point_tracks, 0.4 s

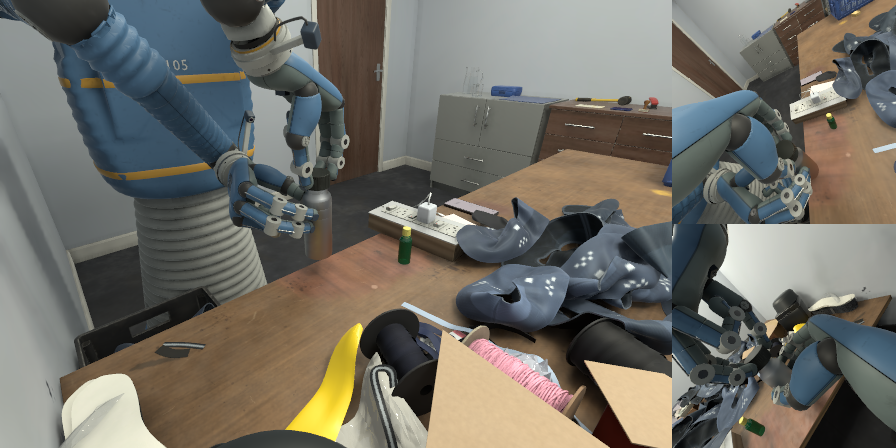R -53 -24 696, 92 38 -7, -25 44 -87, 49, tips 26 32 198, 42 107 199, 11 107 199, -19 69 90. L -36 -100 660, 1 89 46, -49 41 -77, 40, tips 26 -39 198, 42 -104 199, 11 -105 199, -19 -70 90. Camera 429, -1 -89 -45
0: (254.6, 188.8, 0.705)
1: (313.7, 204.5, 0.726)
2: (303.0, 218.5, 0.667)
3: (0.026, 0.032, 0.198)
4: (0.042, 0.107, 0.199)
5: (0.011, 0.107, 0.199)
6: (-0.019, 0.069, 0.090)
10: (313.7, 104.9, 0.605)
11: (307.3, 175.2, 0.637)
12: (323.9, 166.2, 0.683)
13: (0.026, -0.039, 0.198)
14: (0.042, -0.104, 0.199)
15: (0.011, -0.105, 0.199)
16: (-0.019, -0.070, 0.090)

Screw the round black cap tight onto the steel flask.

0: (254.4, 188.7, 0.704)
1: (312.5, 205.7, 0.719)
2: (304.1, 216.7, 0.672)
3: (0.032, 0.065, 0.191)
4: (0.039, 0.090, 0.195)
5: (0.010, 0.091, 0.194)
6: (-0.018, 0.069, 0.090)
10: (313.4, 98.2, 0.599)
11: (309.2, 168.4, 0.637)
12: (321.8, 161.9, 0.671)
13: (0.028, -0.062, 0.193)
14: (0.040, -0.092, 0.196)
15: (0.011, -0.095, 0.196)
16: (-0.019, -0.070, 0.089)
